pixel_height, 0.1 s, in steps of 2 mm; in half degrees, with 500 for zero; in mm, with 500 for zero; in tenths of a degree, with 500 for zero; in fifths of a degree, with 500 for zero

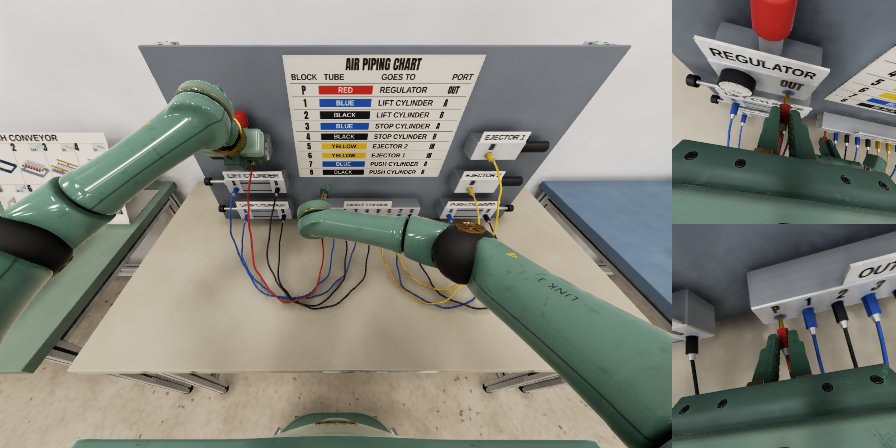R -44 510 482, 0 74 67, 100 0 0, 12. L -200 291 482, -1 75 67, 100 1 1, 12. Base. Head 0 47. Camera 1386, 0 73 68, 100 0 0

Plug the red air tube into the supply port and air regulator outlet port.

R321220438500500500488 L253158547500500500488 B500500500
